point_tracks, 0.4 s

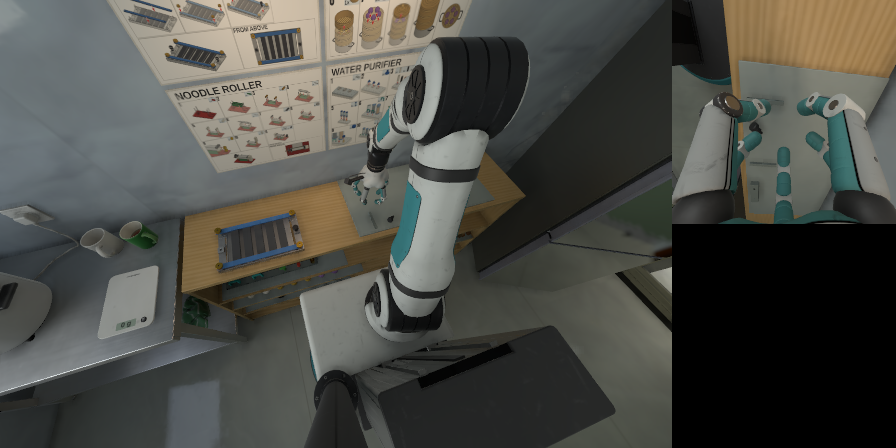R 130 -113 865, 0 51 86, 51 -74 44, 60, tips 0 -38 147, 36 -12 146, 22 31 147, -23 30 147, -36 -12 146. Base. Camera 1631, 0 -51 -86
0: (373.3, 171.7, 0.761)
1: (363.9, 200.8, 0.847)
2: (373.1, 186.7, 0.882)
3: (0.000, -0.038, 0.147)
4: (0.036, -0.012, 0.146)
5: (0.022, 0.031, 0.147)
6: (-0.023, 0.030, 0.147)
7: (-0.036, -0.012, 0.146)
base: (0.000, 0.000, 0.000)

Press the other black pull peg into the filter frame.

0: (388.9, 185.3, 0.794)
1: (378.0, 211.9, 0.880)
2: (387.0, 198.2, 0.914)
3: (0.000, -0.039, 0.147)
5: (0.022, 0.030, 0.147)
6: (-0.022, 0.030, 0.148)
7: (-0.037, -0.012, 0.147)
